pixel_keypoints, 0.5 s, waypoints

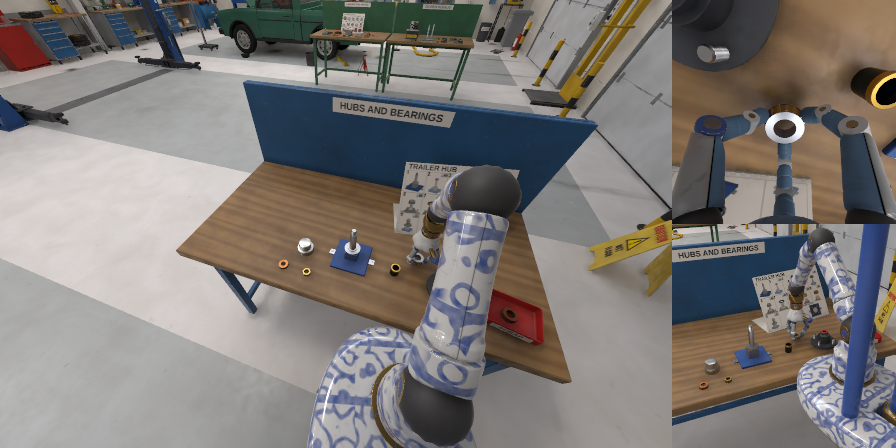R 315 129 862, 0 67 75, -88 -35 32, 41, tips 0 -28 145, 25 15 145, -24 15 145. Base. Camera 761, 0 -67 -75

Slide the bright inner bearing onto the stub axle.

R590489399585527412573520408t500536478i456474463m543474464 B500500500
